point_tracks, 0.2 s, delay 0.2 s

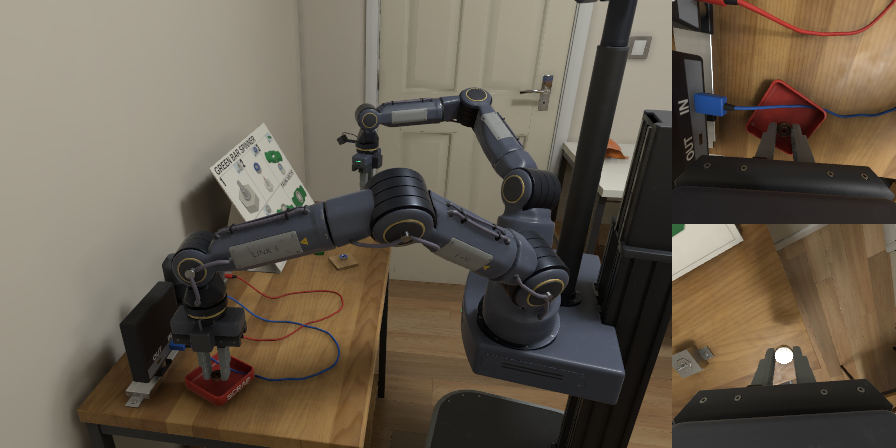R 93 -106 1521, 1 90 43, 47 -39 79, 25. L -207 254 854, 2 90 43, 100 2 -9, 20. Base. Camera 631, -1 -90 -43
0: (366.0, 150.7, 1.469)
1: (362.1, 190.8, 1.503)
2: (368.3, 186.0, 1.539)
10: (206.6, 312.7, 0.803)
11: (226.9, 370.6, 0.853)
12: (204.0, 369.4, 0.856)
base: (0.000, 0.000, 0.000)

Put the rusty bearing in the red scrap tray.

0: (366.1, 150.8, 1.469)
1: (364.0, 189.5, 1.513)
2: (366.7, 187.4, 1.529)
10: (207.6, 321.4, 0.809)
11: (231.4, 378.3, 0.859)
12: (201.4, 376.8, 0.864)
